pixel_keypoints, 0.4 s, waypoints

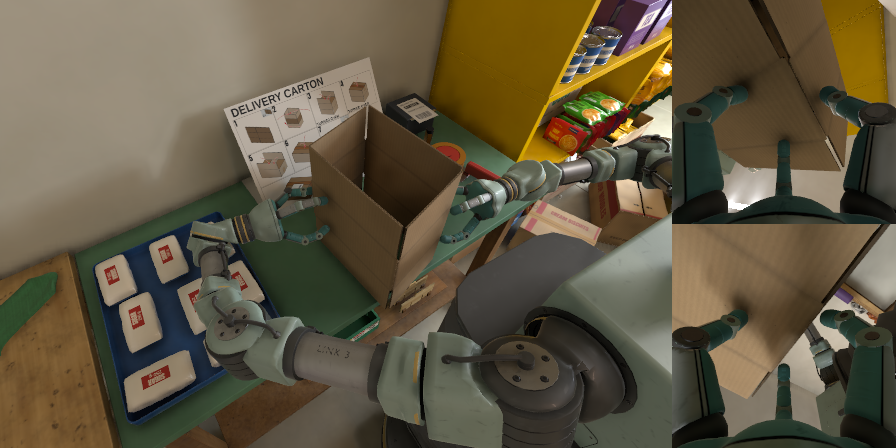R 229 -17 763, -90 35 -26, 44 69 -57, 90, tips 0 -53 147, 46 27 147, -46 26 147. L -39 -37 786, 94 -28 21, -35 -72 60, 90, tips 0 53 146, 46 -27 146, -46 -27 146. Base. Camera 733, -2 -63 -78

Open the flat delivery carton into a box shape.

R661472478602477476634528479t500500500i499500500m501499500 L422490511463438519483489519t500500500i500500500m500500500 B500500500
